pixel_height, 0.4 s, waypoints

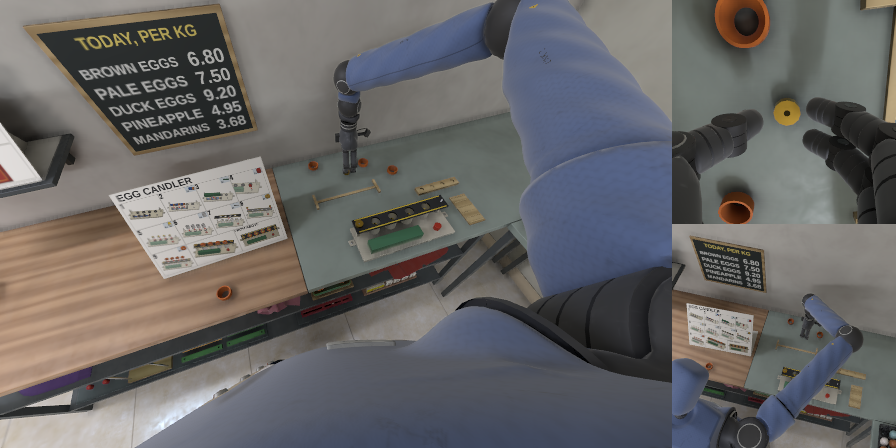R 45 736 789, 1 100 0, 15 0 -99, 35, tips 0 -30 176, 15 28 178, -15 28 178. Base. Head -14 56. Camera 788, 0 83 55, 100 0 0

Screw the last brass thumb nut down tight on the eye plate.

R346167032500500500499t500501500i500500500m500500500
